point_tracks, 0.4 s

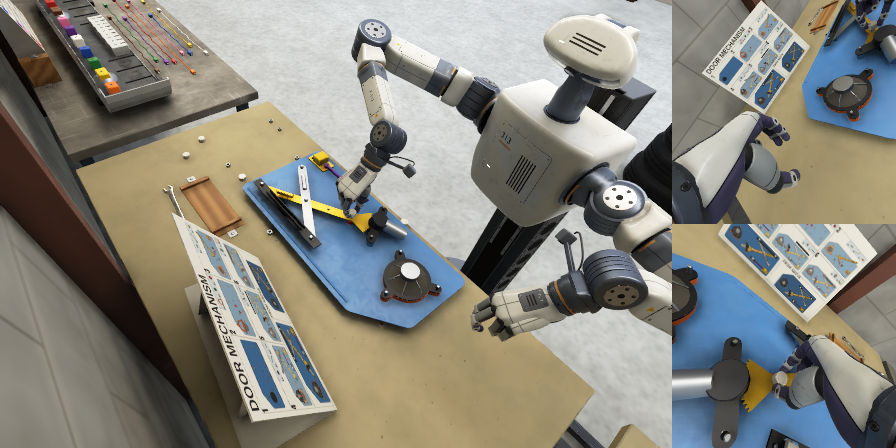R 46 -35 1019, -6 64 77, -78 45 -43, 7, tips 15 32 124, 15 63 125, 7 45 63, -10 43 56, -22 42 51. L 312 194 725, -6 63 77, 100 2 6, 47, tips 15 -16 124, 24 -78 125, 6 -78 125, -10 -41 66, -21 -39 60. Base. Camera 826, 6 -63 -77
0: (356.4, 178.5, 0.927)
1: (355.5, 208.2, 1.025)
2: (348.1, 212.4, 1.013)
3: (0.015, 0.032, 0.124)
4: (0.015, 0.063, 0.125)
5: (0.007, 0.045, 0.063)
6: (-0.010, 0.043, 0.056)
7: (-0.022, 0.042, 0.051)
10: (521.7, 292.2, 0.632)
11: (510.5, 322.0, 0.727)
12: (477.5, 321.7, 0.723)
13: (0.015, -0.016, 0.124)
14: (0.024, -0.078, 0.125)
15: (0.006, -0.078, 0.125)
16: (-0.010, -0.041, 0.066)
17: (-0.021, -0.039, 0.060)
base: (0.000, 0.000, 0.000)

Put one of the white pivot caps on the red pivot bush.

0: (355.9, 181.2, 0.933)
1: (354.2, 211.0, 1.030)
2: (348.7, 214.1, 1.021)
3: (0.015, 0.044, 0.121)
4: (0.017, 0.050, 0.122)
6: (-0.011, 0.042, 0.056)
10: (521.7, 292.1, 0.632)
11: (510.4, 321.9, 0.727)
12: (477.5, 321.7, 0.723)
